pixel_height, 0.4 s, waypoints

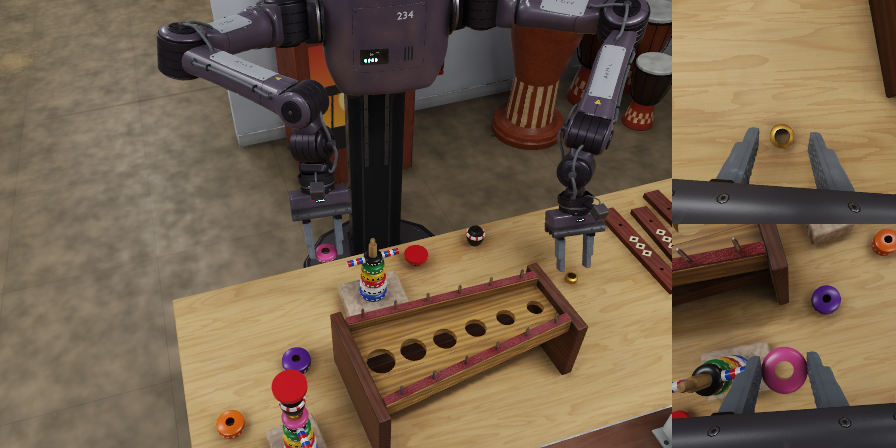R -61 892 836, 7 90 -42, -99 0 -17, 42. L 459 1035 907, 6 91 -41, -99 0 -15, 46. Base. Camera 1085, -3 70 71, 100 5 0

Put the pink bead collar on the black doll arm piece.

R364230221500499500488 L573262050 B500500500
